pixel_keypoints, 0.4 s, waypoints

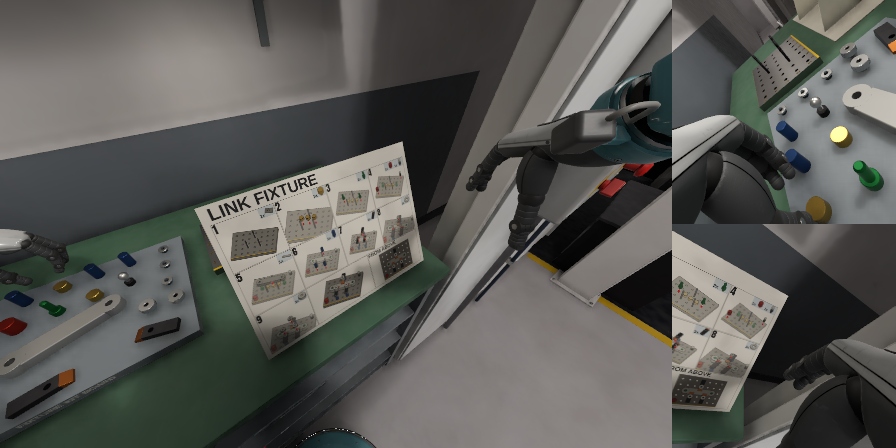R 217 -22 308, 0 72 69, 3 -69 72, 96, tips 15 -12 123, 21 106 124, 4 106 125. L -606 101 460, 0 72 69, -75 46 -48, 34, tips 15 -22 124, 21 -71 125, 4 -71 125. Base. Camera 476, 0 -72 -69

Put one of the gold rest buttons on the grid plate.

R714338499 L158525543197594533235569538t500500500i500500500m500500500 B500500500
